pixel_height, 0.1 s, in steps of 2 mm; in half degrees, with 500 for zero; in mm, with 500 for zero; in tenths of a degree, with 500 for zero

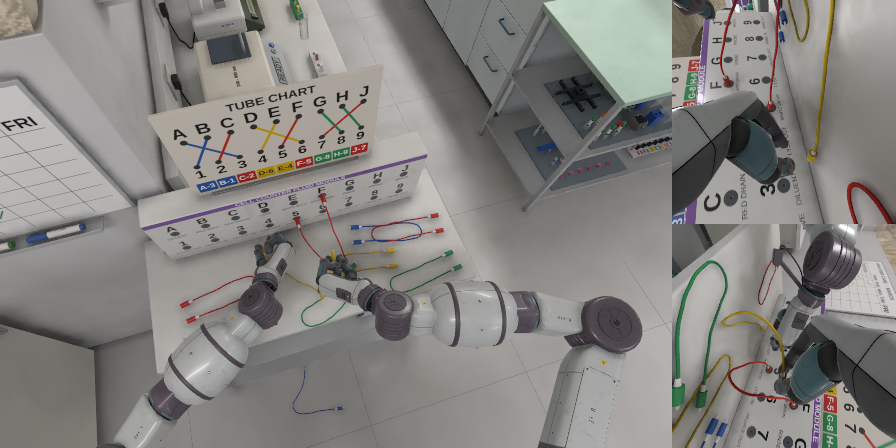R -3 989 377, -7 50 86, -100 -5 -5, 0, tips 22 44 153, 25 72 155, 9 55 79. L -205 1066 455, -55 51 66, -75 6 -66, 8, tips 21 -38 153, 24 -79 155, 8 -54 93. Base. Camera 2002, 0 90 44, 100 0 0

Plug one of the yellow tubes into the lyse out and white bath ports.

Rt502515495i502485494m500499501 L264244467500501500501t500500500i500500500 B500500500
